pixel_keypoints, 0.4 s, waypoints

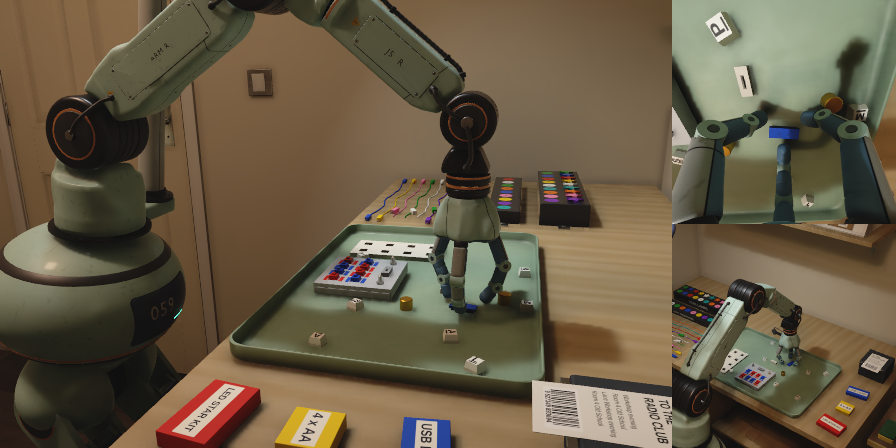R 187 103 825, 3 96 27, 60 20 -78, 45, tips 0 -30 147, 26 15 147, -27 15 147. Base. Camera 352, -4 -96 -27

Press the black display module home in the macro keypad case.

R630471499612583496644600501t500501499i501500499m500500500 B500500500
